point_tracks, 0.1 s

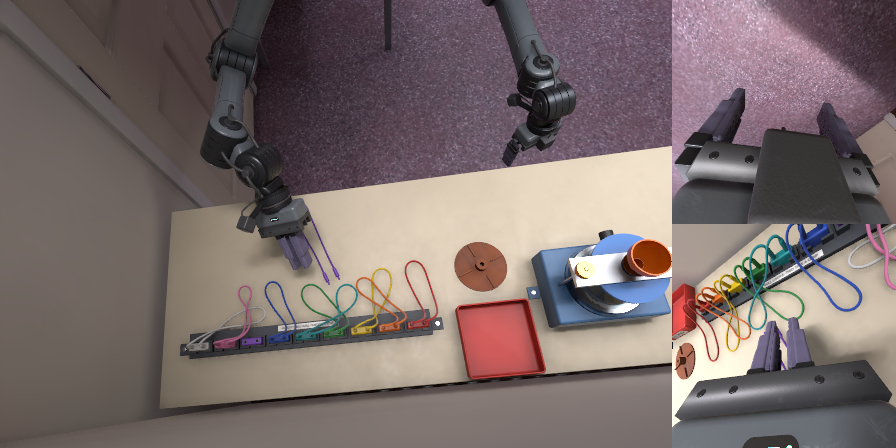R -70 74 836, 34 87 34, -88 17 44, 14. L 496 -190 1094, 12 35 93, -89 45 -5, 94. Base. Camera 1638, -12 -35 -93
0: (276.7, 206.9, 0.795)
1: (307.1, 258.8, 0.829)
2: (293.0, 261.0, 0.843)
10: (538.9, 124.4, 0.982)
11: (504.8, 160.1, 1.091)
12: (542.6, 141.1, 1.097)
base: (0.000, 0.000, 0.000)

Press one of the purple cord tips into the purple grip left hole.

0: (282.6, 199.0, 0.809)
1: (315.1, 248.2, 0.846)
2: (300.0, 254.2, 0.849)
10: (539.0, 124.6, 0.982)
11: (504.9, 160.2, 1.091)
12: (542.6, 141.2, 1.097)
